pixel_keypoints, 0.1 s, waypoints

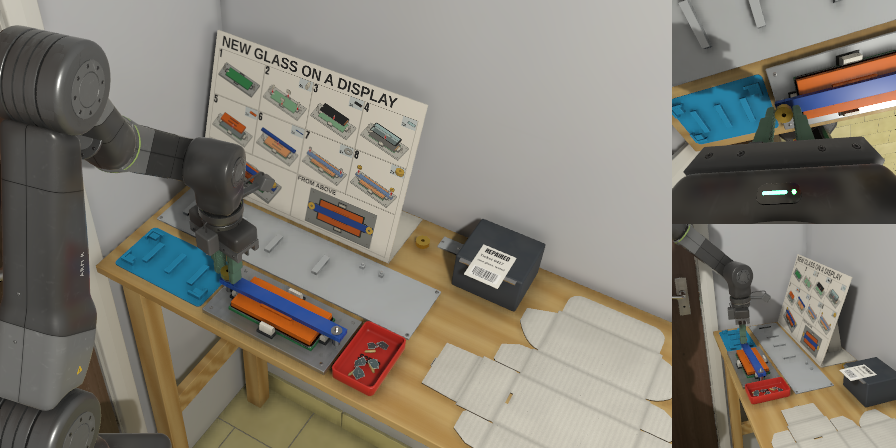R -180 76 1350, -2 72 70, 75 47 -46, 25. Camera 1051, 2 -72 -69

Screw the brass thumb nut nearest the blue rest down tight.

R386489500388556501394577499
